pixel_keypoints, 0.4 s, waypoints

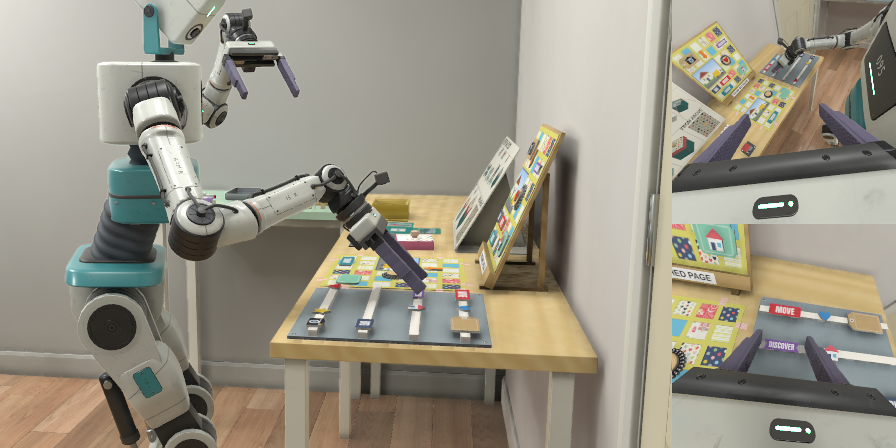R 161 110 1577, 68 73 4, -14 18 -98, 80. L -162 -324 1983, 39 76 -52, -87 11 -49, 128. Base. Camera 1236, 0 -98 -18

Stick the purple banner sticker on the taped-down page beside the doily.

R539527502582583502580603502 B500500500
